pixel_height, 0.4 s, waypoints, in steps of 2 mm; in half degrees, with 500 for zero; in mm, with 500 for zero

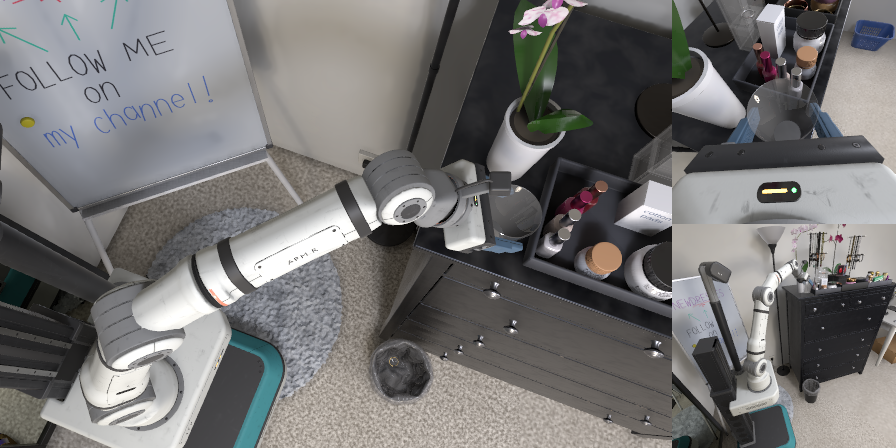R 248 756 253, 77 64 4, 6 0 -100, 73. Camera 2151, 1 95 31, 100 -1 0

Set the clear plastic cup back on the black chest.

R503218686501498500495
